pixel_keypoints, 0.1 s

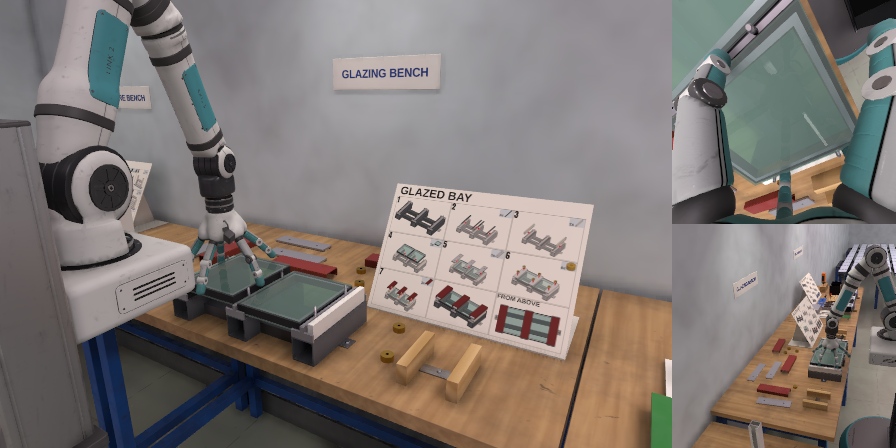R -243 111 1068, 4 95 31, -84 -13 52, 158, tips 0 -95 145, 111 -36 130, 52 75 145, -52 74 145, -111 -36 130. Base. Camera 512, -2 -95 -30

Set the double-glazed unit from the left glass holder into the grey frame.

R386498500420584502366563499t500547507i501500499m479464507r520464506l500500500
